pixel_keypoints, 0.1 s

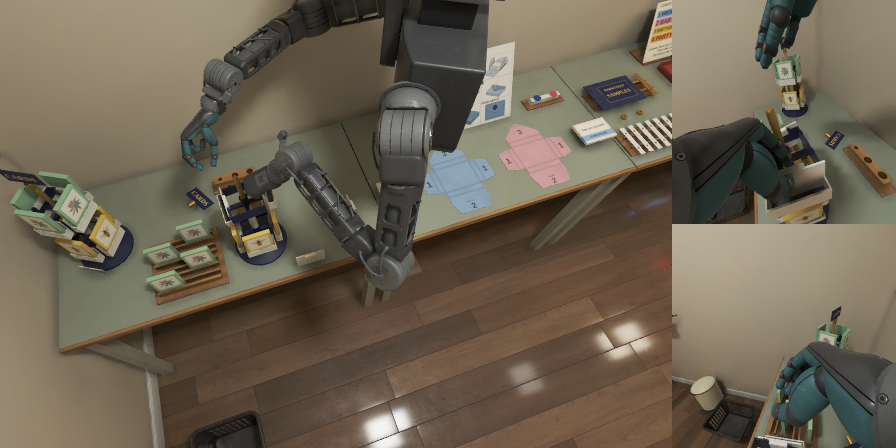R -341 -159 1049, 17 88 45, -96 26 -14, 19, tips 15 29 124, 23 64 125, 6 64 125, -10 41 66. L -221 -108 1171, -7 16 98, 93 -35 13, 5, tips 15 -34 124, 24 -54 125, 6 -55 125, -10 -43 56. Base. Camera 1311, -1 -47 -88

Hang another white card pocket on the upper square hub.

R355341500378405500361412499t500500500i500500500m500499500r500500500 L419429502426444501421447502t502486495i498508497m500505498r500500500
